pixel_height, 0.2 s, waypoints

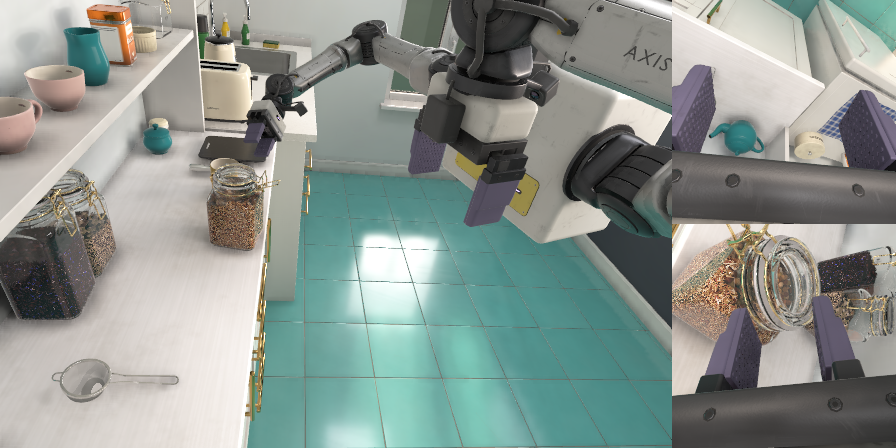R -141 450 937, -19 47 -86, -41 -84 -37, 41. L 146 208 385, 0 100 0, 39 0 -92, 94. Base. Camera 673, 6 58 82, 99 -11 0

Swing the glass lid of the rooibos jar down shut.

R270128256500500500537 L452184465
